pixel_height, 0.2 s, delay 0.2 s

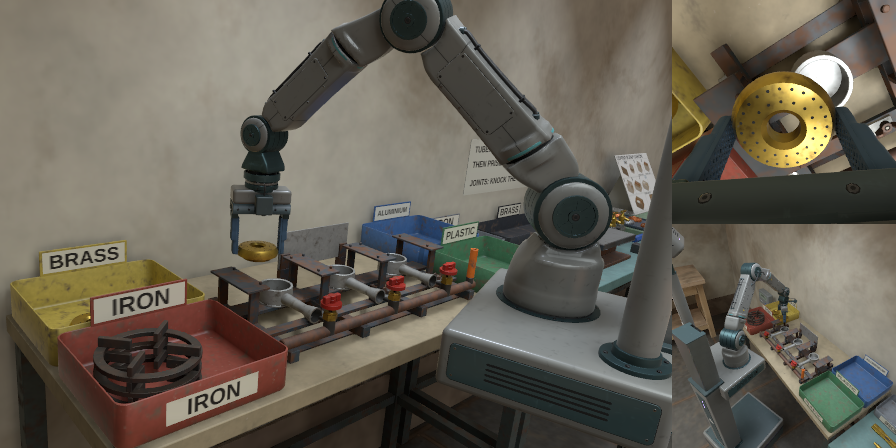R -123 352 1075, 0 100 1, 96 0 29, 79. Base. Camera 470, 2 26 97, 100 -9 0

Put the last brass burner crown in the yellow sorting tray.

R231246119500465500487 B500500500
